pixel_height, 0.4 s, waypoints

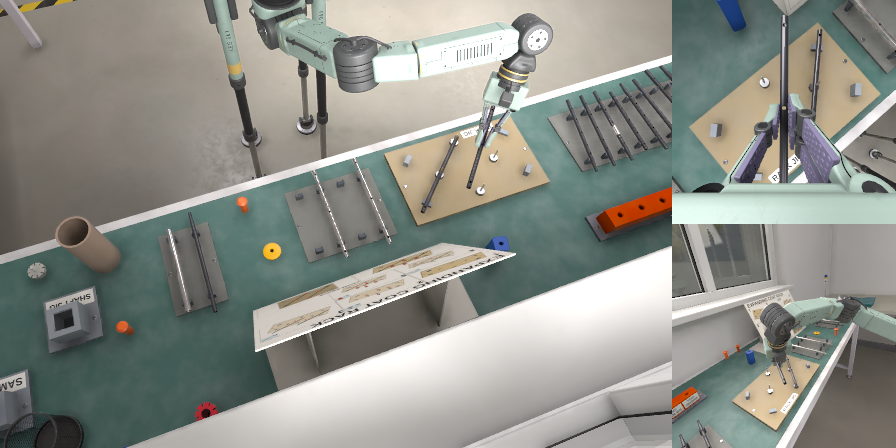R 369 966 662, -19 87 -46, -94 -2 35, 10. Base. Camera 1094, 2 91 41, 100 -2 0

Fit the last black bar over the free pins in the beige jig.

R504136098499509500491 B500500500
